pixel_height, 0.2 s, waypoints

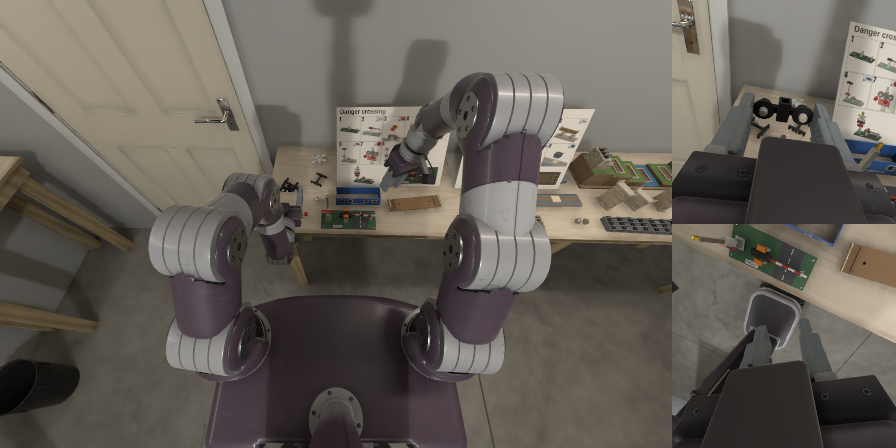R 156 599 473, -24 97 0, 84 21 51, 33. L -151 681 508, 3 4 100, 100 0 -3, 63. Base. Head 0 60. Camera 860, 0 87 49, 100 0 0

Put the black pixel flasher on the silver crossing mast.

R389184255500500500500 L291190182500500500490 B500500500 E501499
